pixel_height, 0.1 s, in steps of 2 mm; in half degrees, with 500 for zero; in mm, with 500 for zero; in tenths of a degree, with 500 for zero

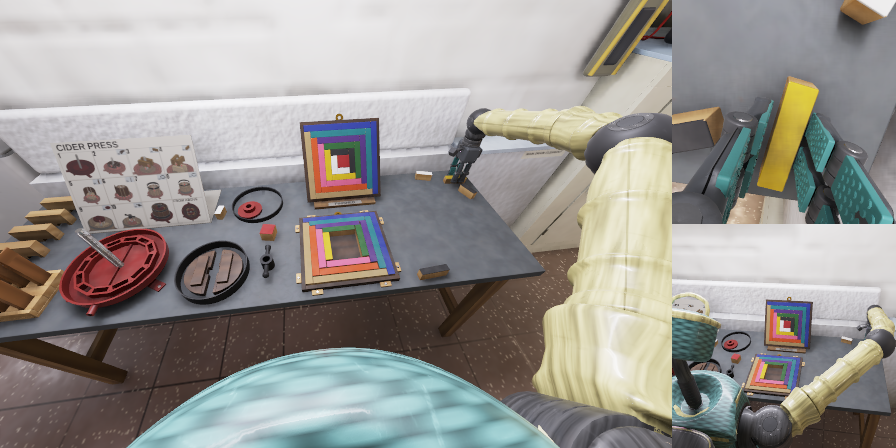R 511 602 841, 0 100 0, -3 0 100, 30. Base. Camera 1347, 0 73 68, 100 0 0

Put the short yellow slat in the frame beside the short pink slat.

R456175373500500500486 B500500500
